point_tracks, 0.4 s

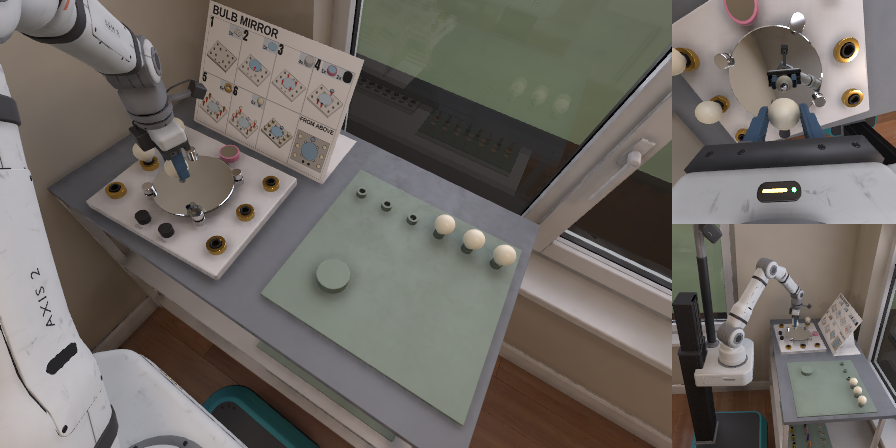R -326 -118 700, -8 55 83, 70 63 -35, 44. Base. Camera 671, 8 -56 -82
0: (154.0, 117.4, 0.600)
1: (167.1, 156.3, 0.711)
2: (183.6, 173.9, 0.688)
base: (0.000, 0.000, 0.000)

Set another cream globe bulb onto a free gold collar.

0: (98.7, 111.8, 0.595)
1: (117.3, 155.1, 0.700)
2: (137.4, 165.9, 0.689)
